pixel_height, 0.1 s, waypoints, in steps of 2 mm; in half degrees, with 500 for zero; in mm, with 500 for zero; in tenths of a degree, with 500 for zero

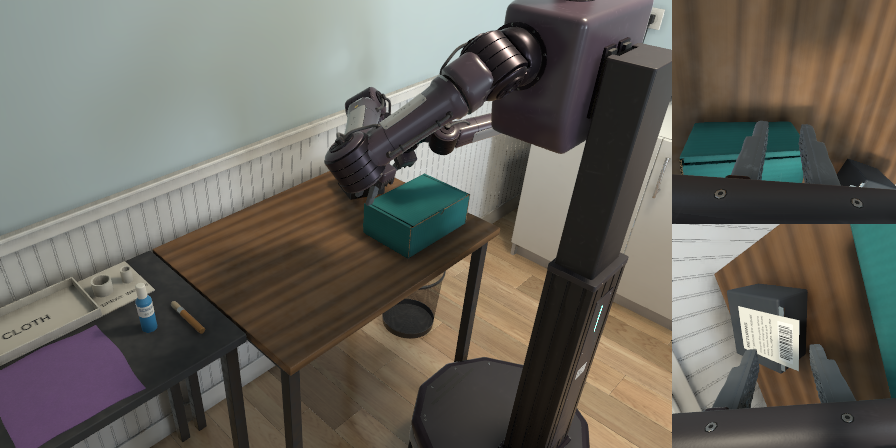R 157 810 1553, -29 79 55, 34 62 -71, 45. L 78 779 1307, -17 97 18, -67 -25 70, 28. Base. Camera 1720, 0 55 83, 100 0 0

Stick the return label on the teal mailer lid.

R378169446497507497500 L364195470500500500500 B500500500
